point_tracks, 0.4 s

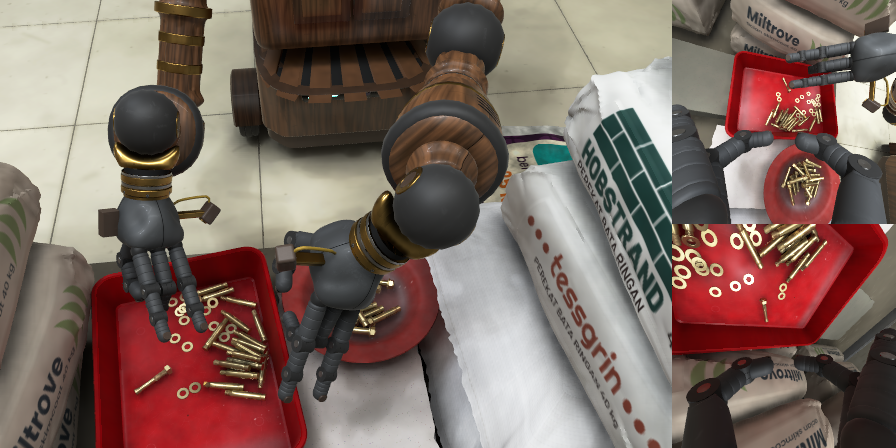R -242 104 850, -9 96 28, 64 27 -72, 20, tips 0 -20 129, 23 101 131, 0 18 130, -23 99 133. L -59 89 740, -64 45 63, -20 -88 43, 22, tips 0 21 129, 23 -102 130, 0 -19 131, -23 -102 130. Camera 992, -1 -64 -77
0: (145.5, 213.9, 0.816)
1: (138.0, 298.8, 0.864)
2: (151.9, 310.1, 0.835)
3: (0.000, -0.020, 0.129)
4: (0.023, 0.101, 0.131)
5: (0.000, 0.018, 0.130)
6: (-0.023, 0.099, 0.133)
10: (352.0, 258.6, 0.665)
11: (278.2, 286.3, 0.749)
12: (284.5, 321.4, 0.731)
13: (0.000, 0.021, 0.129)
14: (0.023, -0.102, 0.130)
15: (0.000, -0.019, 0.131)
16: (-0.023, -0.102, 0.130)

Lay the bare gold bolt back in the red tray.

0: (146.9, 214.0, 0.816)
1: (139.3, 298.8, 0.864)
2: (153.3, 310.2, 0.835)
4: (0.023, 0.104, 0.128)
6: (-0.023, 0.103, 0.129)
10: (353.1, 257.7, 0.666)
11: (279.2, 285.6, 0.750)
12: (285.5, 320.7, 0.732)
14: (0.023, -0.102, 0.129)
16: (-0.023, -0.102, 0.129)
